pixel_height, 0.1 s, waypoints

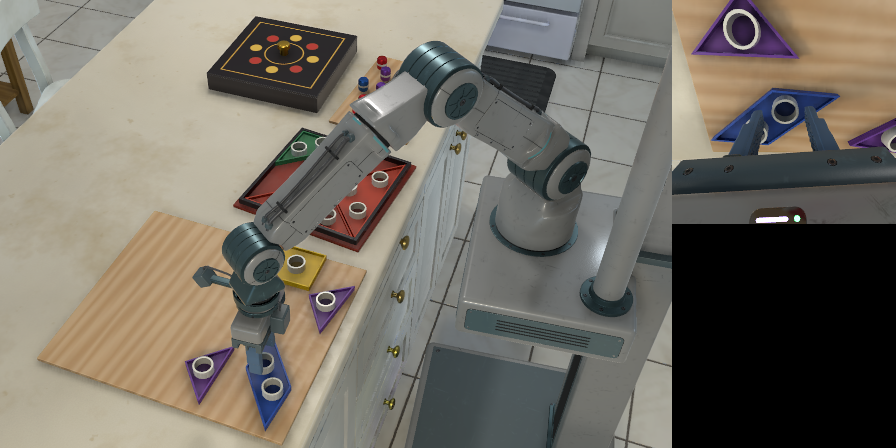R -117 1047 792, -1 100 -1, 27 1 96, 47. Base. Camera 1096, 0 69 72, 100 0 0

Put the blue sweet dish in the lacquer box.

R262356039500501500500 B500500500
